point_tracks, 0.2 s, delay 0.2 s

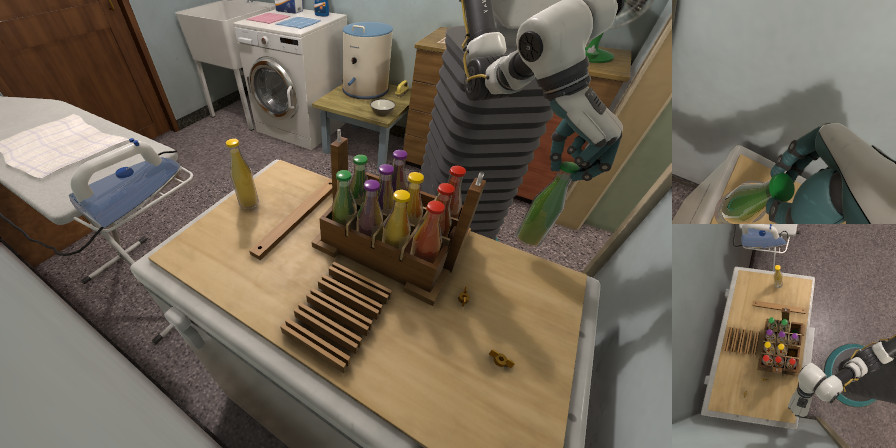R 408 -98 571, 2 72 69, 75 44 -49, 18, tips 14 28 124, 24 61 126, 6 62 125, -10 43 56, -22 42 51. Base. Camera 1425, -3 -71 -70
0: (606.3, 99.5, 0.488)
1: (556.6, 163.2, 0.580)
2: (580.7, 171.1, 0.561)
3: (0.014, 0.028, 0.124)
4: (0.024, 0.061, 0.126)
5: (0.006, 0.062, 0.125)
6: (-0.010, 0.043, 0.056)
7: (-0.022, 0.042, 0.051)
base: (0.000, 0.000, 0.000)

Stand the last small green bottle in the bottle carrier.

0: (537.1, 68.2, 0.524)
1: (504.8, 133.9, 0.613)
2: (517.5, 137.9, 0.602)
3: (0.017, 0.047, 0.118)
4: (0.022, 0.050, 0.123)
5: (0.006, 0.053, 0.121)
7: (-0.021, 0.041, 0.051)
